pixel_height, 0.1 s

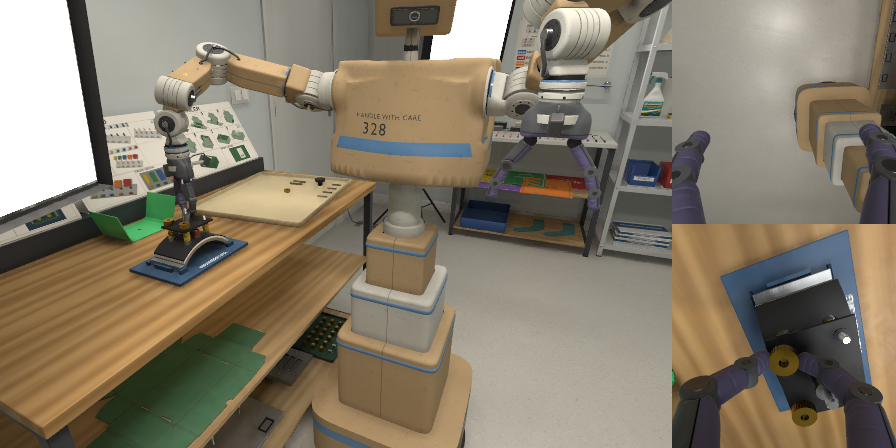R -413 359 991, 0 100 0, 69 0 -73, 20, tips 0 -19 146, 0 18 146. L 329 201 596, 0 100 0, -90 0 44, 126, tips 0 75 146, 0 -74 147. Base. Camera 485, -1 38 93, 100 2 0

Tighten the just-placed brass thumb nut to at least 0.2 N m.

R187209126500488500485t500511496i500486495 L540195285500500500500
